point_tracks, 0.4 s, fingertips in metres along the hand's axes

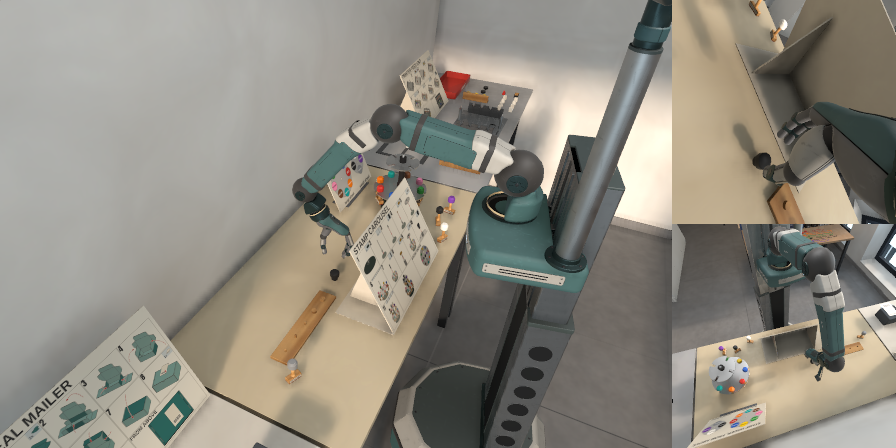R -5 89 1600, -12 89 45, 99 13 1, 47, tips 15 16 125, 24 78 126, 7 78 126. Base. Camera 1139, 1 -79 -61
0: (338.1, 217.3, 1.546)
1: (323.2, 249.3, 1.600)
2: (343.9, 251.9, 1.600)
3 thumb: (0.015, 0.016, 0.125)
4 index: (0.024, 0.078, 0.126)
5 middle: (0.007, 0.078, 0.126)
base: (0.000, 0.000, 0.000)

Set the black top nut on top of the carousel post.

0: (335.2, 229.9, 1.534)
1: (323.9, 260.1, 1.602)
2: (344.5, 262.6, 1.593)
3 thumb: (0.016, 0.016, 0.125)
4 index: (0.023, 0.078, 0.126)
